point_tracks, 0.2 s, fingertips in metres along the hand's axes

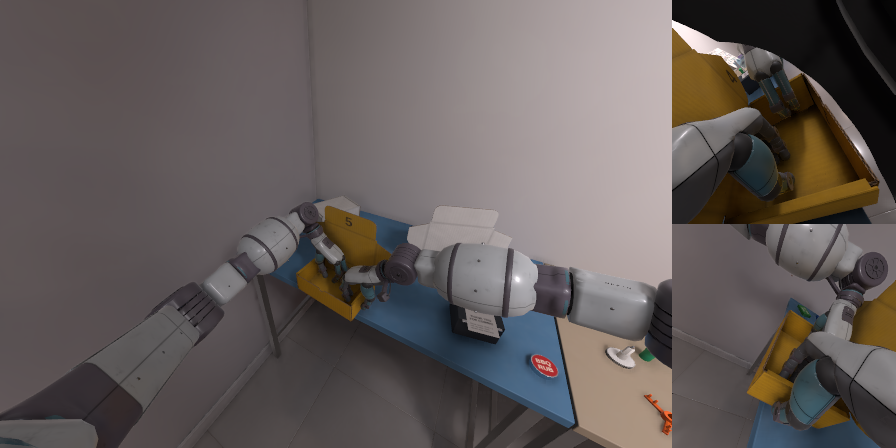R 68 251 768, -2 83 56, -78 -37 51, 40, tips 21 30 152, 30 86 154, 6 94 154. L -22 196 884, -1 84 54, -90 -25 37, 22, tips 22 -38 153, 30 -79 154, 6 -82 154. Base. Head 15 33. Camera 1547, 0 -84 -54
0: (358.4, 273.6, 0.701)
1: (363.1, 304.2, 0.753)
2: (348.2, 294.5, 0.784)
3 thumb: (0.021, 0.030, 0.152)
4 index: (0.030, 0.086, 0.154)
5 middle: (0.006, 0.094, 0.154)
10: (329.0, 250.0, 0.819)
11: (324.2, 272.9, 0.892)
12: (334.1, 276.5, 0.876)
13 thumb: (0.022, -0.038, 0.153)
14 index: (0.030, -0.079, 0.154)
15 middle: (0.006, -0.082, 0.154)
base: (0.000, 0.000, 0.000)
head: (0.260, 0.575)

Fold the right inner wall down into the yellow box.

0: (355.4, 273.8, 0.713)
1: (362.4, 304.7, 0.759)
2: (348.4, 296.5, 0.790)
3 thumb: (0.021, 0.032, 0.152)
4 index: (0.030, 0.084, 0.154)
5 middle: (0.006, 0.092, 0.154)
10: (328.6, 251.9, 0.824)
11: (323.3, 274.3, 0.897)
12: (334.0, 278.3, 0.881)
13 thumb: (0.021, -0.035, 0.153)
14 index: (0.030, -0.081, 0.155)
